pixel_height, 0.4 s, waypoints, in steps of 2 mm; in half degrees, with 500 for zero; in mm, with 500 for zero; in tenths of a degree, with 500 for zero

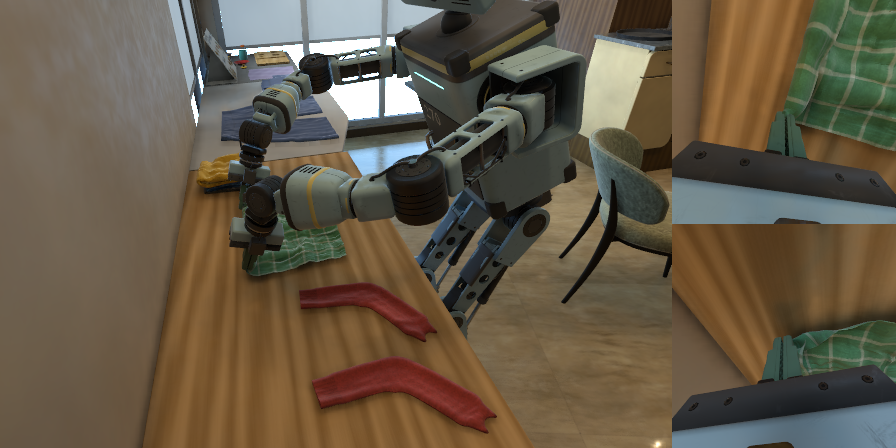R -291 601 1035, -27 93 -26, 93 32 18, 2. L -229 600 761, -37 92 12, 91 33 25, 2. Base. Camera 1445, -2 55 84, 100 4 0

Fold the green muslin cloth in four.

R249190443499500501501 L256246444500500501501 B500501500
